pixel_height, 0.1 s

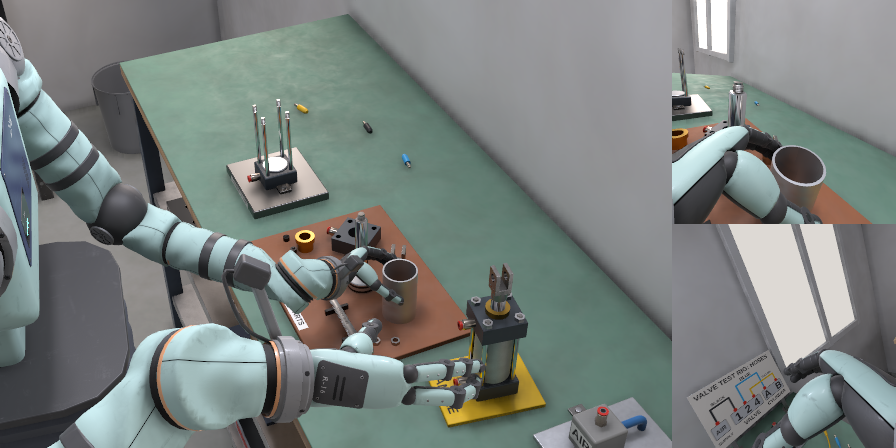R 57 575 551, 56 39 73, 80 -4 -59, 81, tips 13 -10 103, 18 89 104, 3 90 105. L 67 986 1094, 82 57 1, 1 0 -100, 72, tips 13 3 104, 18 -81 105, 4 -82 105. Base. Camera 1066, -2 62 78, 100 3 0

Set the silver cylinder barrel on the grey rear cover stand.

R421349491500500500500 L398281076500500500500t500500500m500500500 B500500500
